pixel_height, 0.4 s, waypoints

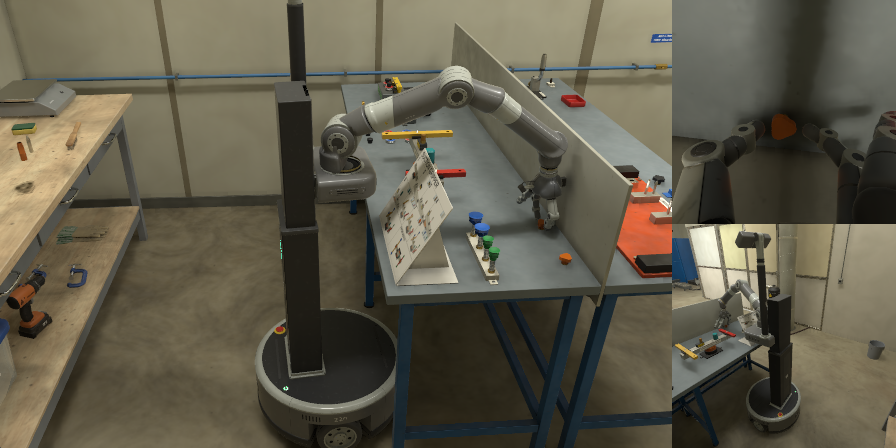R 704 1039 1756, 7 100 1, -16 0 99, 51, tips 0 -38 176, 30 122 159, 0 36 178, -30 125 157. Base. Camera 1078, -1 51 86, 100 1 0

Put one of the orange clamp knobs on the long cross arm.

R541219032500500500480t500511499i500502498m500487499r500500500 B500500500
